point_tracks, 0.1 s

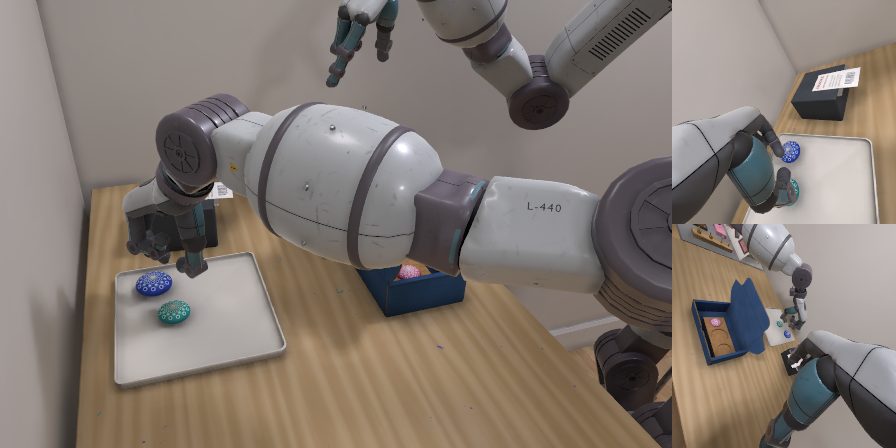R 39 -269 983, -13 73 67, -62 47 -63, 86, tips 21 -14 152, 22 129 153, 8 55 93. L -226 60 801, -1 86 50, 85 27 -45, 10, tips 24 -35 133, 26 -77 135, 9 -54 93. Base. Camera 1321, 1 -86 -50
0: (369.8, -7.3, 0.903)
1: (376.0, 54.7, 1.016)
2: (338.8, 73.1, 0.950)
3: (0.021, -0.014, 0.152)
4: (0.022, 0.129, 0.153)
5: (0.008, 0.055, 0.093)
10: (158.2, 188.6, 0.741)
11: (178.3, 269.9, 0.795)
12: (162.7, 263.2, 0.808)
13: (0.024, -0.035, 0.133)
14: (0.026, -0.077, 0.135)
15: (0.009, -0.054, 0.093)
base: (0.000, 0.000, 0.000)

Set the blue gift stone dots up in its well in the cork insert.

0: (370.2, -7.3, 0.902)
1: (376.3, 54.8, 1.015)
2: (339.2, 73.2, 0.949)
4: (0.022, 0.130, 0.153)
5: (0.008, 0.054, 0.093)
10: (158.4, 189.1, 0.740)
11: (177.4, 269.9, 0.795)
12: (164.2, 264.3, 0.806)
13: (0.024, -0.038, 0.133)
14: (0.027, -0.072, 0.135)
